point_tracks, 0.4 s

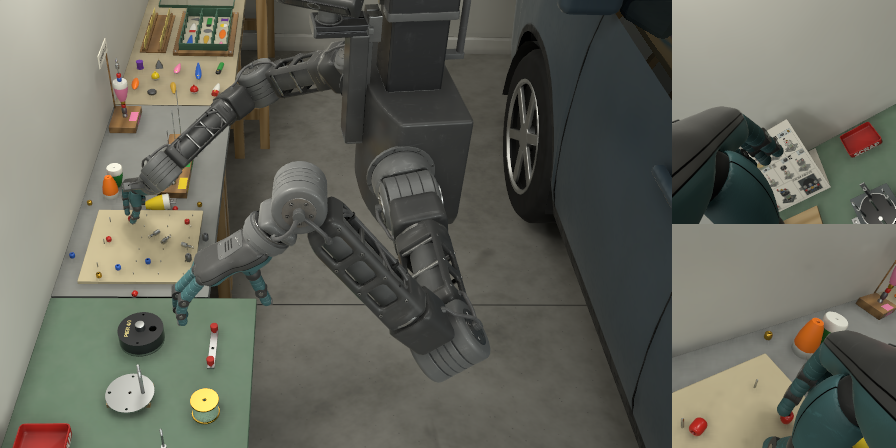R -522 -23 2044, -24 81 53, -53 -57 63, 11, tips 15 29 124, 15 65 125, 6 43 74, -10 40 66. L -159 111 1148, -4 76 65, 99 -7 14, 96, tips 15 12 123, 21 -106 124, 4 -106 125, -13 -107 122. Base. Camera 1389, 4 -76 -65
0: (134.5, 174.1, 1.980)
1: (131.6, 217.4, 2.034)
2: (127.2, 210.6, 2.054)
3: (0.015, 0.029, 0.124)
4: (0.015, 0.065, 0.125)
5: (0.006, 0.043, 0.074)
6: (-0.010, 0.040, 0.066)
10: (219.0, 238.3, 1.070)
11: (264.5, 297.7, 1.156)
12: (182.7, 304.5, 1.140)
13: (0.015, 0.012, 0.123)
14: (0.021, -0.106, 0.124)
15: (0.004, -0.106, 0.125)
16: (-0.013, -0.107, 0.122)
base: (0.000, 0.000, 0.000)

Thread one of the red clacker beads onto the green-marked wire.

0: (143.8, 161.1, 2.019)
1: (141.0, 204.3, 2.072)
2: (136.5, 197.7, 2.092)
3: (0.015, 0.028, 0.124)
5: (0.007, 0.044, 0.073)
10: (219.2, 238.5, 1.071)
11: (264.7, 297.9, 1.157)
12: (182.8, 304.7, 1.141)
